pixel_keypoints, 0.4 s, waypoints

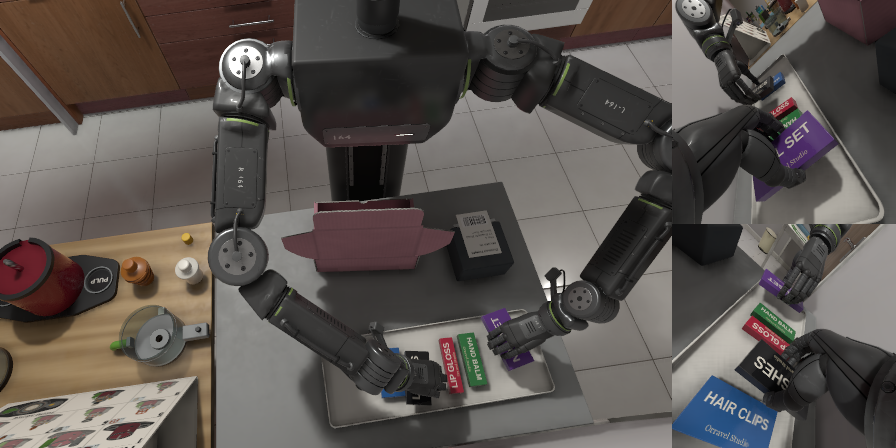R 170 313 874, 5 47 88, 100 -1 -5, 45, tips 13 9 104, 18 67 105, 4 68 105, -11 67 102, -24 64 92. L 363 238 901, 5 46 88, 95 -29 10, 51, tips 14 -8 105, 18 -72 105, 3 -72 105, -11 -72 102, -23 -69 92. Base. Camera 982, -5 -47 -88

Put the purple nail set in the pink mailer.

R510703478499719480524718481t500512499i500493499m500496499r500498500l500500500 L698611441690637443662639454t499488499i500507500m501505500r500502500l500500500 B500500500
